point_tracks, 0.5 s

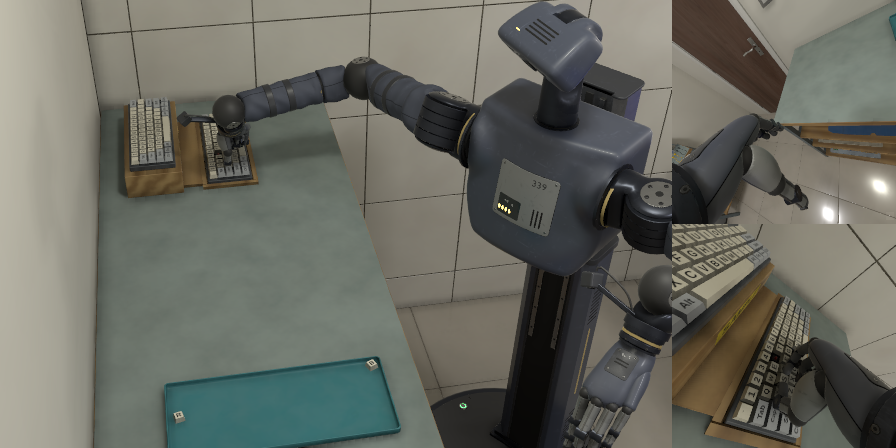R -260 -155 2283, -1 80 61, -7 -60 79, 4, tips 17 33 106, 18 60 108, 7 45 63, -10 43 56, -22 41 51. L 374 288 1377, -1 80 61, 68 -44 59, 96, tips 15 12 123, 21 -106 124, 4 -106 125, -13 -107 122, -28 -104 102. Base. Camera 1284, 1 -80 -61
0: (224.1, 115.8, 2.210)
1: (227.2, 161.7, 2.273)
2: (227.4, 156.1, 2.292)
3: (0.017, 0.033, 0.106)
4: (0.018, 0.060, 0.108)
5: (0.007, 0.045, 0.063)
6: (-0.010, 0.043, 0.056)
7: (-0.022, 0.041, 0.051)
10: (607.2, 362.8, 1.305)
11: (612.4, 399.1, 1.412)
12: (571.3, 444.3, 1.343)
13: (0.015, 0.012, 0.123)
14: (0.021, -0.106, 0.124)
15: (0.004, -0.106, 0.125)
16: (-0.013, -0.107, 0.122)
17: (-0.028, -0.104, 0.102)
base: (0.000, 0.000, 0.000)

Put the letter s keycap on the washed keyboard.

0: (224.0, 115.9, 2.210)
1: (227.1, 162.0, 2.272)
2: (227.3, 155.9, 2.293)
3: (0.017, 0.031, 0.106)
4: (0.018, 0.062, 0.108)
7: (-0.021, 0.041, 0.052)
10: (607.1, 362.9, 1.305)
11: (612.4, 399.2, 1.412)
12: (571.2, 444.4, 1.343)
